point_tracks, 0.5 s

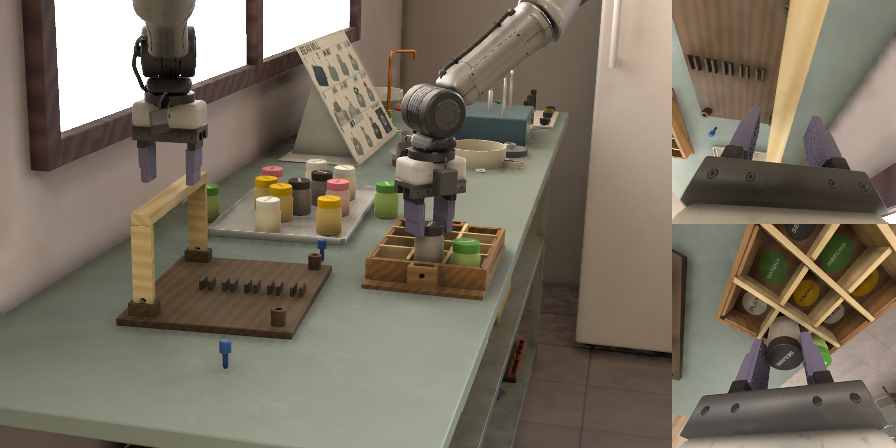R 140 1 1688, -2 96 27, 87 -12 48, 39. L -235 -72 1597, -2 96 27, -98 -7 17, 55. Base. Camera 539, 2 -96 -27
0: (430.8, 145.5, 1.656)
1: (411.4, 226.0, 1.674)
2: (443.9, 221.3, 1.702)
10: (168.4, 88.5, 1.565)
11: (144.9, 170.7, 1.603)
12: (195.2, 173.9, 1.591)
base: (0.000, 0.000, 0.000)

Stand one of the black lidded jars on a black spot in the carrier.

0: (429.7, 159.4, 1.662)
1: (413.0, 239.2, 1.682)
2: (440.2, 235.2, 1.706)
10: (168.3, 88.4, 1.565)
11: (144.8, 170.5, 1.603)
12: (195.1, 173.7, 1.591)
